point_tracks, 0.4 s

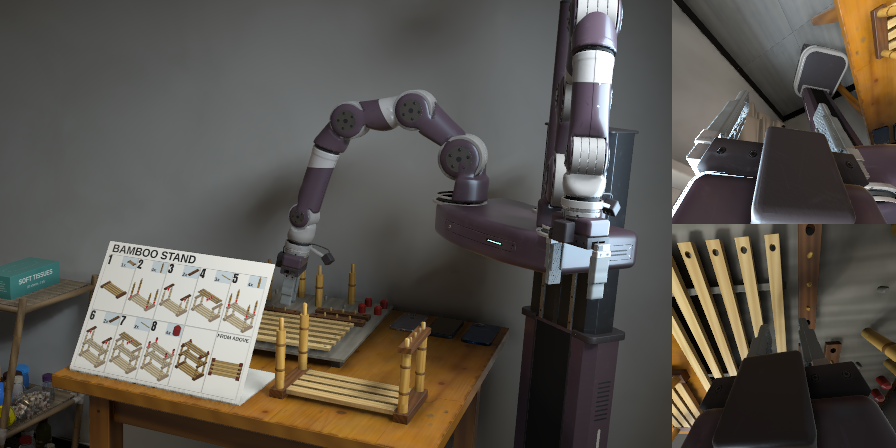R -124 192 2147, -20 96 22, 19 -18 97, 40. L 415 105 1443, -5 98 18, -45 -19 87, 94. Base. Camera 695, 5 -98 -19
0: (295.7, 252.9, 2.121)
1: (284.2, 299.8, 2.118)
2: (289.9, 293.7, 2.175)
10: (579.5, 215.7, 1.421)
11: (550.2, 275.3, 1.493)
12: (596.2, 291.7, 1.393)
base: (0.000, 0.000, 0.000)

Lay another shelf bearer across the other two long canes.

0: (292.1, 252.0, 2.165)
1: (279.3, 297.4, 2.164)
2: (287.5, 291.9, 2.221)
10: (579.1, 215.6, 1.421)
11: (550.0, 275.3, 1.493)
12: (595.9, 291.5, 1.393)
